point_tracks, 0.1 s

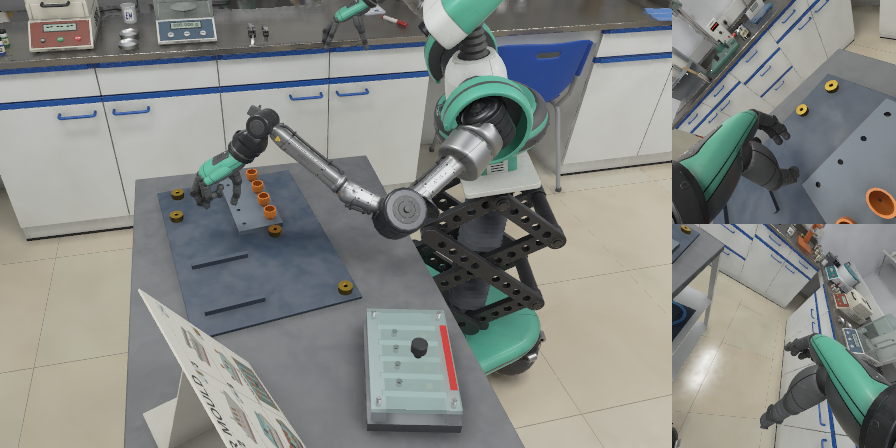R 30 -524 1716, -3 79 61, -100 -4 0, 96, tips 15 -12 123, 21 106 124, 4 106 125, -13 107 122, -28 104 102. L -255 -52 1286, -2 79 62, 99 -4 9, 43, tips 15 -18 124, 24 -76 126, 6 -76 125, -10 -40 66, -22 -39 60. Base. Camera 844, 3 -79 -61
0: (347.0, 3.2, 1.642)
1: (365.1, 45.6, 1.715)
2: (325.6, 44.2, 1.716)
3: (0.015, -0.012, 0.123)
4: (0.021, 0.106, 0.124)
5: (0.004, 0.106, 0.125)
6: (-0.013, 0.107, 0.122)
7: (-0.028, 0.104, 0.102)
10: (213.5, 152.6, 1.211)
11: (233.6, 198.9, 1.289)
12: (204.7, 200.0, 1.283)
13: (0.015, -0.018, 0.124)
14: (0.024, -0.076, 0.126)
15: (0.006, -0.076, 0.125)
16: (-0.010, -0.040, 0.066)
17: (-0.022, -0.039, 0.060)
base: (0.000, 0.000, 0.000)

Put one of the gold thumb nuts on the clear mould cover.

0: (346.9, 3.3, 1.642)
1: (365.0, 45.6, 1.716)
2: (325.6, 44.2, 1.716)
10: (198.6, 145.8, 1.245)
11: (218.6, 191.5, 1.323)
12: (190.3, 192.5, 1.316)
16: (-0.010, -0.041, 0.065)
17: (-0.021, -0.038, 0.060)
